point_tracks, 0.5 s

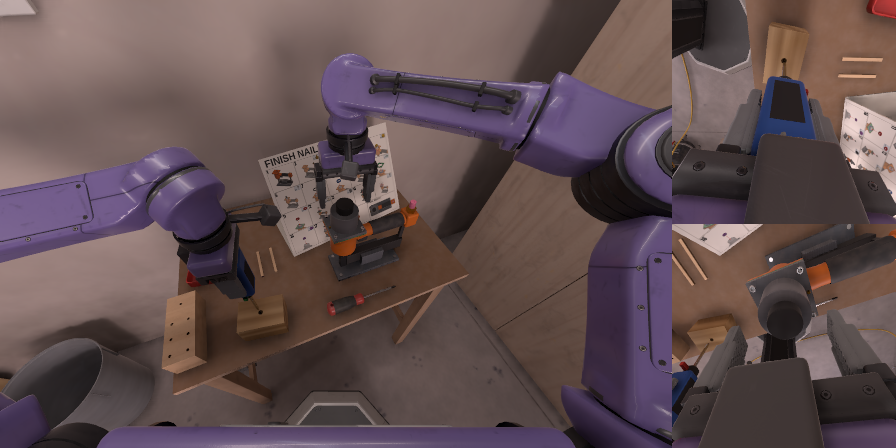R 18 -57 501, 0 66 75, 98 -15 13, 86. L -178 97 425, 0 65 76, -20 -74 64, 46. Base. Head 0 49. Camera 623, 0 -66 -76
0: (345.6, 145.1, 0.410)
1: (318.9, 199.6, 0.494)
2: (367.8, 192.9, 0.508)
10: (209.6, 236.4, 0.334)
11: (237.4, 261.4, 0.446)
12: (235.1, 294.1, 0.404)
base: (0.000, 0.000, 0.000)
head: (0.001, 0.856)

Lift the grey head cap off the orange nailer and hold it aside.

0: (344.9, 174.8, 0.460)
1: (320.7, 219.7, 0.544)
2: (365.2, 213.2, 0.557)
10: (221.6, 254.2, 0.368)
11: (244.6, 275.5, 0.477)
12: (243.3, 302.1, 0.441)
